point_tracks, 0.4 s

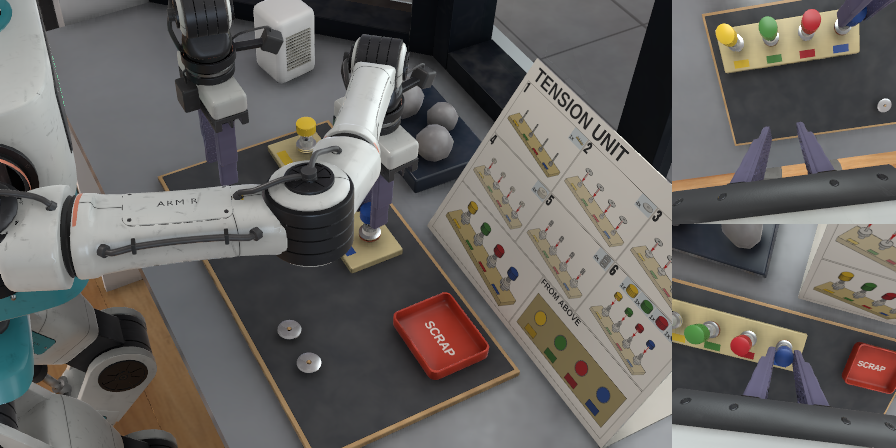R 49 -20 1359, -1 68 73, 55 61 -56, 29. L -162 -84 1361, 0 68 73, 46 65 -61, 42. Base. Camera 1066, 1 -68 -73
0: (373.3, 145.8, 1.271)
1: (359.9, 198.4, 1.373)
2: (379.8, 219.5, 1.345)
10: (212.7, 97.5, 1.273)
11: (229.0, 177.4, 1.342)
12: (212.1, 150.4, 1.380)
base: (0.000, 0.000, 0.000)

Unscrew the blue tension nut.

0: (373.4, 146.3, 1.270)
1: (361.8, 188.7, 1.385)
2: (378.5, 229.7, 1.332)
10: (212.7, 97.7, 1.273)
11: (229.1, 177.6, 1.342)
12: (212.1, 150.6, 1.380)
